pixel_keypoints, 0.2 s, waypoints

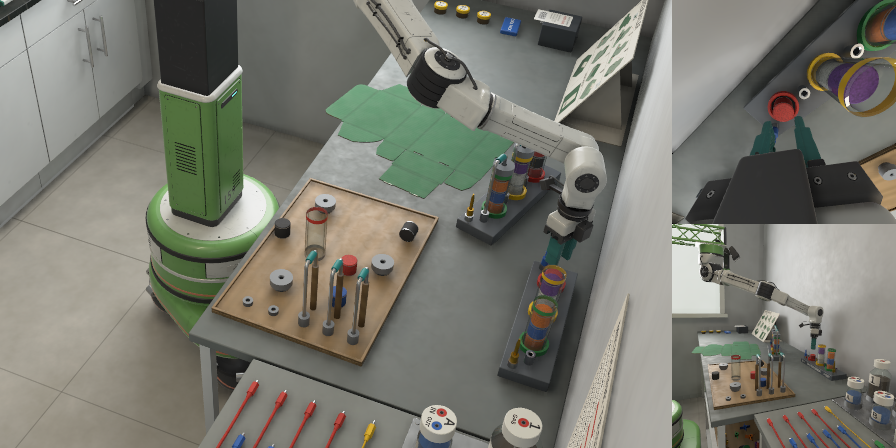R 473 68 1812, -6 75 66, -79 36 -49, 30. Base. Camera 2121, 6 -76 -65

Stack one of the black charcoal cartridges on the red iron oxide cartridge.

R734485502728542502712556502 B501500500
